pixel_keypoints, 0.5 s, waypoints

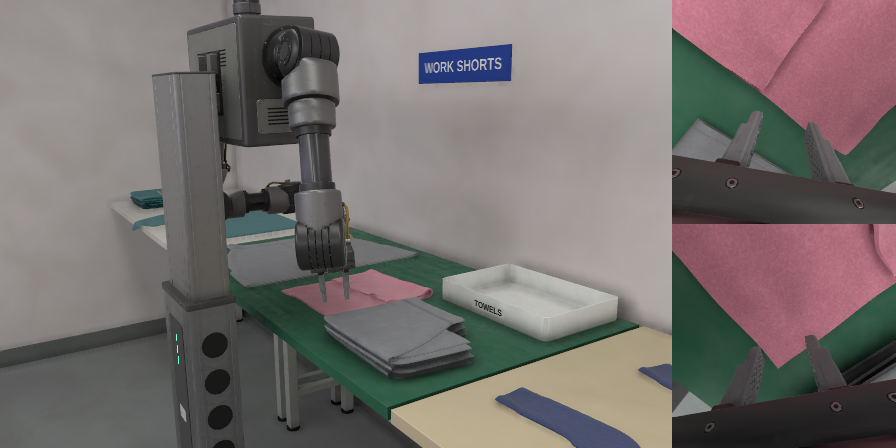R -1 180 1584, 9 96 26, 99 -12 7, 45. L -49 115 1828, 3 98 21, -57 19 -80, 46. Base. Camera 566, -3 -98 -21

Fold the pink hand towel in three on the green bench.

R498543497489613490510607499 L464508481458572487474566477 B500500500
